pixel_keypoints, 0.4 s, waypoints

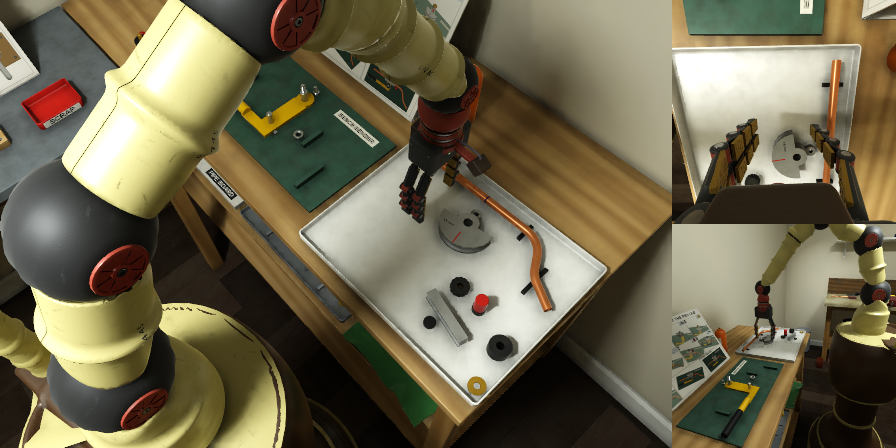R 170 -54 1026, 7 50 86, 73 -62 30, 83. Camera 943, -7 -50 -86

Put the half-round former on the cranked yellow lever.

R640428473612518472645457479
